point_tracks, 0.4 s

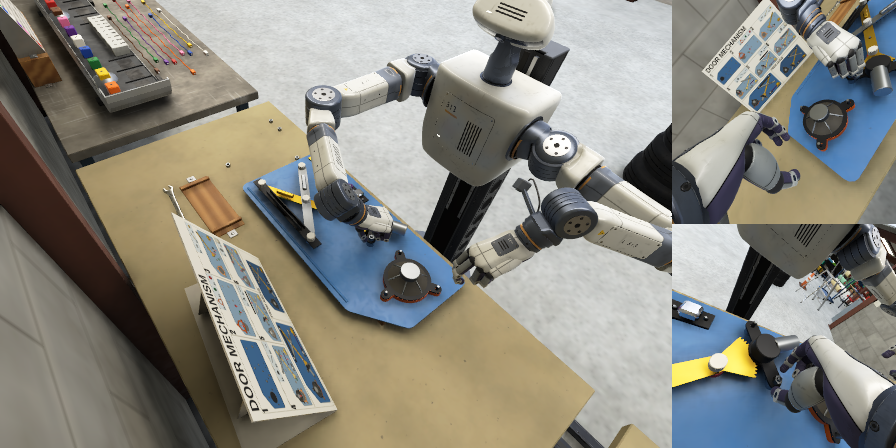R 95 31 970, 1 62 79, 95 -25 19, 14, tips 15 26 124, 15 67 125, 6 44 74, -10 40 66, -21 39 59. L 295 107 796, -6 63 77, 97 -14 19, 47, tips 15 -16 124, 24 -78 125, 6 -78 125, -10 -41 66, -21 -39 60. Base. Camera 826, 6 -63 -77
0: (374.9, 204.9, 0.876)
1: (365.4, 236.5, 0.967)
2: (377.4, 233.2, 0.974)
3: (0.015, 0.026, 0.124)
4: (0.015, 0.067, 0.125)
5: (0.006, 0.044, 0.074)
6: (-0.010, 0.040, 0.066)
7: (-0.021, 0.039, 0.059)
10: (494.1, 239.5, 0.703)
11: (485.8, 270.1, 0.802)
12: (458.0, 275.4, 0.789)
13: (0.015, -0.016, 0.124)
14: (0.024, -0.078, 0.125)
15: (0.006, -0.078, 0.125)
16: (-0.010, -0.041, 0.066)
17: (-0.021, -0.039, 0.060)
base: (0.000, 0.000, 0.000)

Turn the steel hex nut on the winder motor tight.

0: (374.5, 205.4, 0.879)
1: (365.8, 236.7, 0.970)
2: (376.4, 233.7, 0.976)
3: (0.015, 0.031, 0.124)
4: (0.015, 0.063, 0.125)
5: (0.006, 0.044, 0.073)
10: (493.9, 239.4, 0.703)
11: (485.7, 270.0, 0.802)
12: (457.9, 275.3, 0.789)
